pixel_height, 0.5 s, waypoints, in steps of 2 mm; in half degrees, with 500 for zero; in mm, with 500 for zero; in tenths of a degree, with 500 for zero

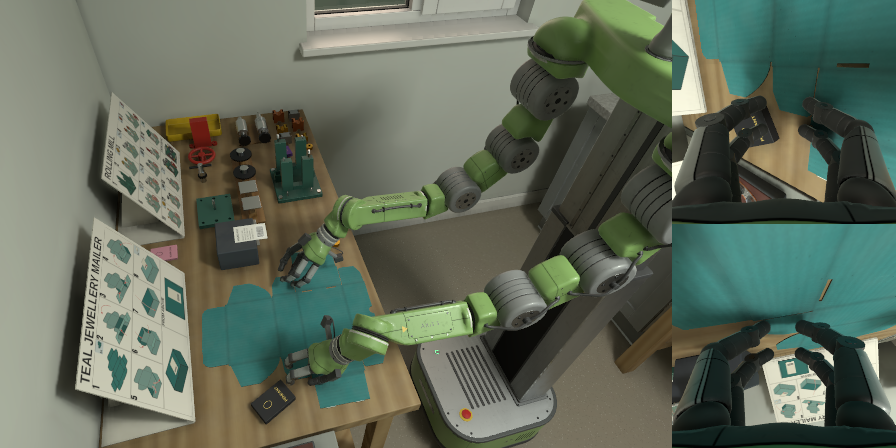R -93 1003 757, -64 72 -27, 22 -17 -96, 27, tips 19 -22 147, 18 21 147, -18 21 147, -18 -21 147. L -42 1004 474, -55 83 6, 82 53 22, 39, tips 18 28 147, 18 -27 146, -18 -27 146, -18 26 146. Base. Camera 1893, 3 72 69, 100 -4 0

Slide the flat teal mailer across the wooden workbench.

R284271447500500499499t500502500i500500500m500500500r500500500 L301373444500500500499t500500500i500500500m500500500r500508502 B500500500
